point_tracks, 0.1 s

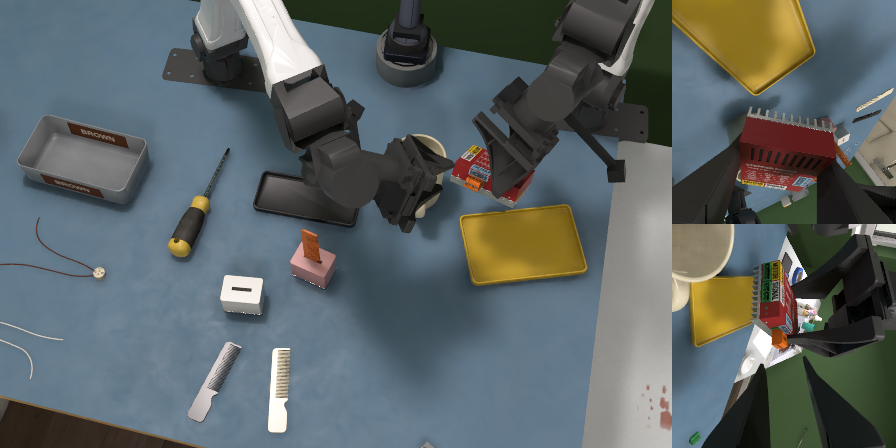R 137 -65 1162, 91 17 38, 36 -79 -49, 35. L 236 -59 1213, -53 55 64, -48 43 -76, 66. Camera 2070, -2 -49 -87
0: (357.0, 154.9, 1.117)
1: (430.7, 190.5, 1.176)
2: (448.0, 156.1, 1.149)
10: (569.0, 125.3, 1.136)
11: (496.9, 192.3, 1.180)
12: (517.7, 167.6, 1.246)

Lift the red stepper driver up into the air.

0: (357.5, 154.9, 1.118)
1: (431.2, 190.3, 1.177)
2: (448.5, 155.9, 1.150)
10: (568.8, 125.3, 1.135)
11: (497.8, 190.8, 1.183)
12: (516.0, 169.4, 1.241)
